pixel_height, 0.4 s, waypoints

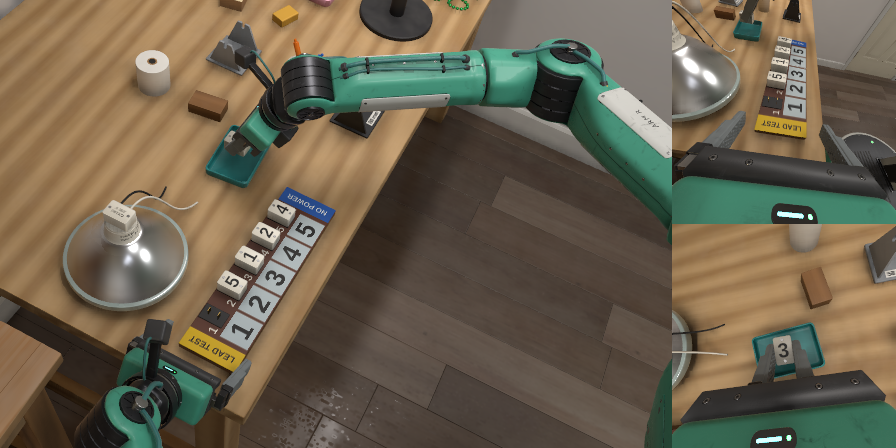R -31 937 798, -45 87 21, 44 1 90, 25. L -50 930 426, 36 57 74, 90 -1 -43, 110. Camera 985, 11 82 57, 99 -14 0

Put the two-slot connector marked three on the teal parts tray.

R238144040500500500475 L203349055500500500501
